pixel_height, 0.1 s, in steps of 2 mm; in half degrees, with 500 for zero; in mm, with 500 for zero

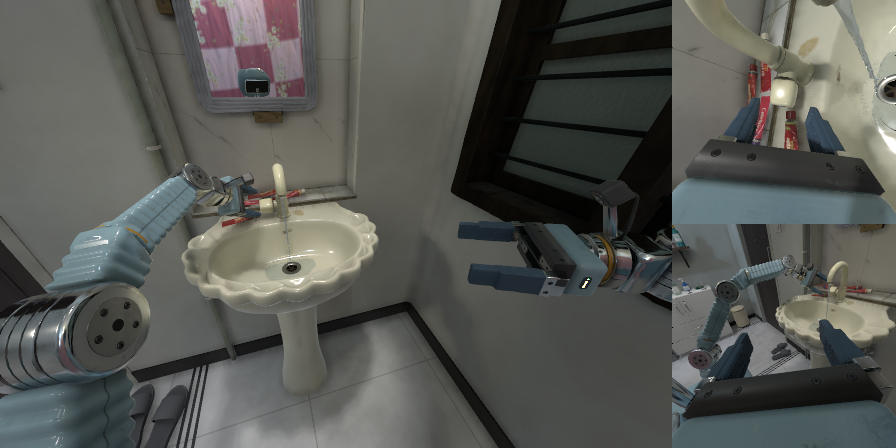R 202 204 272, -95 11 30, 29 -4 96, 94. L -256 301 642, 29 55 78, 19 77 -61, 65. Camera 1178, 0 51 86, 100 0 0

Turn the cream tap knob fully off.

R472249487500500500500 L260204429500499499496
